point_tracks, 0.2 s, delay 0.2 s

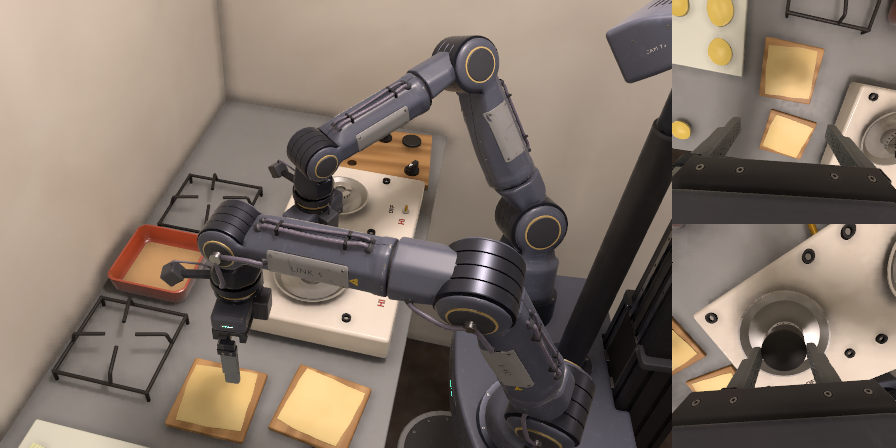R -42 51 1224, -3 73 69, 62 -53 58, 57. L -139 176 1001, -3 73 68, 14 -67 73, 110. Base. Camera 1008, 3 -73 -68
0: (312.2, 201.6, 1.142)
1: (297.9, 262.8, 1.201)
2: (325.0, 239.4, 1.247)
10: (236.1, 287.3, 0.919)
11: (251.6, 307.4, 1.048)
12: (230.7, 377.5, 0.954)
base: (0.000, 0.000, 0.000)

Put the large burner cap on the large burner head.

0: (312.6, 201.1, 1.144)
1: (300.1, 260.7, 1.206)
2: (323.4, 240.6, 1.246)
10: (236.1, 287.3, 0.919)
11: (251.6, 307.4, 1.048)
12: (230.7, 377.4, 0.954)
